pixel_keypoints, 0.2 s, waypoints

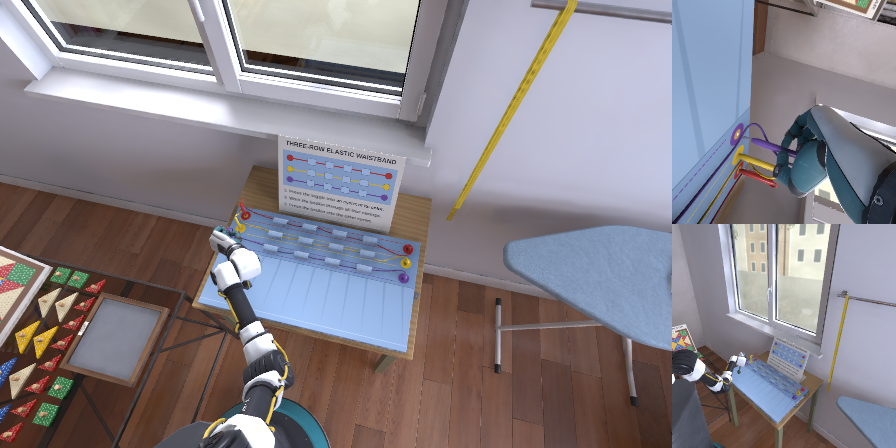R -359 23 1184, 2 -56 83, -100 -2 1, 0, tips 18 36 106, 19 55 108, 7 45 63, -10 43 56, -22 42 51. Base. Camera 1118, -1 -48 -88

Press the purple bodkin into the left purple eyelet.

R383542500398509500389509500t501506497i501494496m500500500r500500500l500500500
